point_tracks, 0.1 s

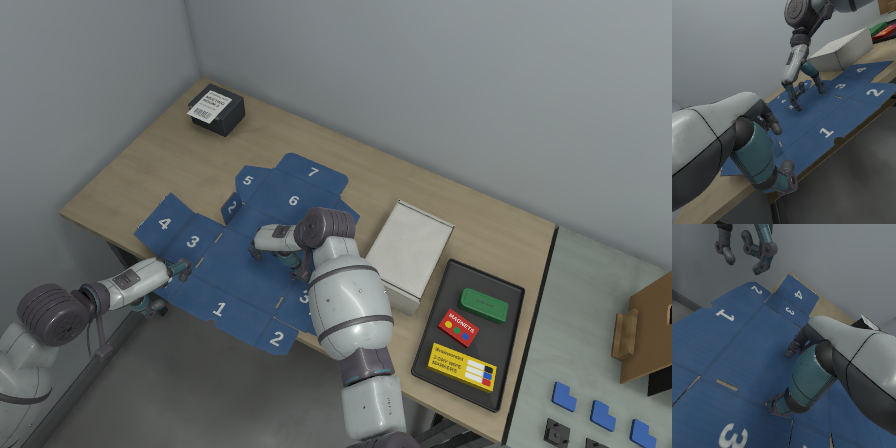R -148 97 1076, -9 54 84, -89 -41 17, 54, tips 21 6 153, 21 107 155, 9 54 91. L -359 146 969, 13 31 94, -63 76 -16, 33, tips 24 -21 139, 24 -95 140, 8 -54 93. Base. Camera 987, 8 -54 -84
0: (272.8, 237.6, 0.975)
1: (287.5, 269.3, 1.070)
2: (260.8, 256.2, 1.082)
3: (0.021, 0.006, 0.153)
4: (0.021, 0.107, 0.155)
5: (0.009, 0.054, 0.091)
10: (141.4, 279.1, 0.856)
11: (162.8, 299.0, 0.965)
12: (179.4, 280.0, 0.973)
13: (0.024, -0.021, 0.139)
14: (0.024, -0.095, 0.140)
15: (0.008, -0.054, 0.093)
base: (0.000, 0.000, 0.000)

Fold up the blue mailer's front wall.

0: (273.6, 241.6, 0.987)
1: (287.3, 272.4, 1.082)
2: (261.9, 259.8, 1.094)
3: (0.021, 0.009, 0.153)
4: (0.021, 0.106, 0.154)
10: (146.5, 288.8, 0.854)
11: (167.6, 306.7, 0.964)
12: (182.5, 286.3, 0.973)
14: (0.024, -0.096, 0.140)
15: (0.008, -0.055, 0.093)
